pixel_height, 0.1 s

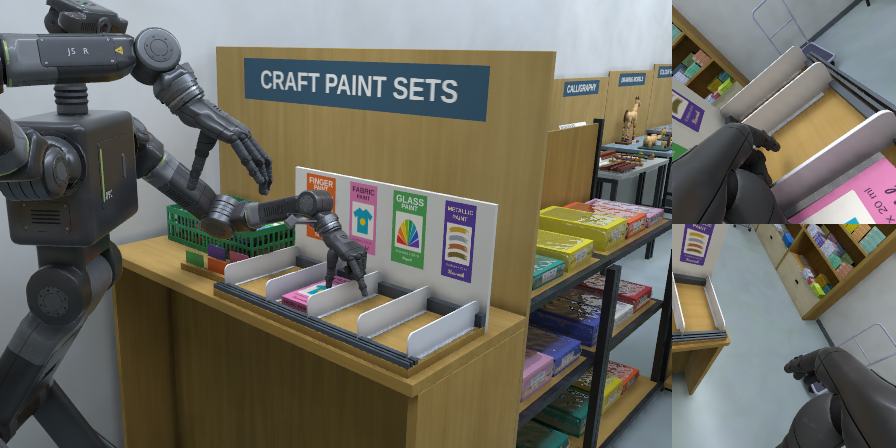R -168 209 1002, 0 100 0, 100 0 -4, 96, tips 15 -12 123, 21 106 124, 4 106 125, -13 107 122, -28 104 102. L 34 547 1437, 7 99 -8, -72 11 68, 71, tips 15 11 123, 15 -105 124, 7 -44 74, -10 -40 66, -21 -39 59. Base. Camera 613, 0 26 97, 100 -2 0

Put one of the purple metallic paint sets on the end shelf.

R227183404500500500500 L345282077500500500501t500500500i501500500m500500500r500500499l501501499 B500500500
